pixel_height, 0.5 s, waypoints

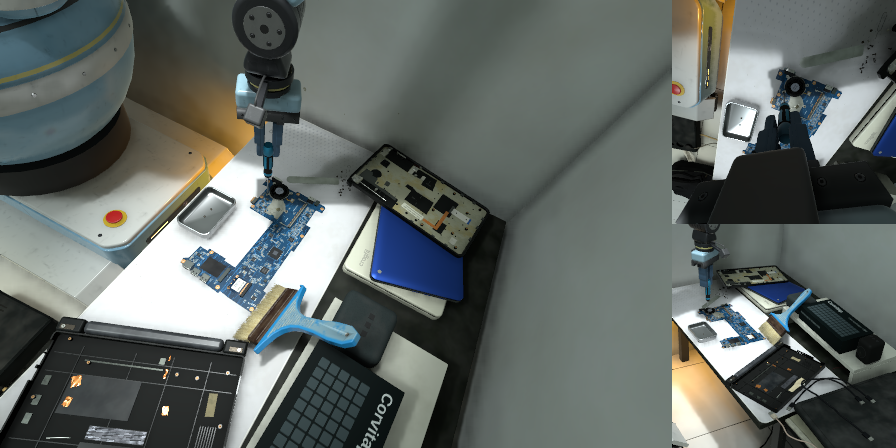R -42 456 453, 0 100 -3, 100 0 8, 17. Camera 595, 14 82 55, 99 -17 0

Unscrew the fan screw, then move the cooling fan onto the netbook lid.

R264147137500406500483
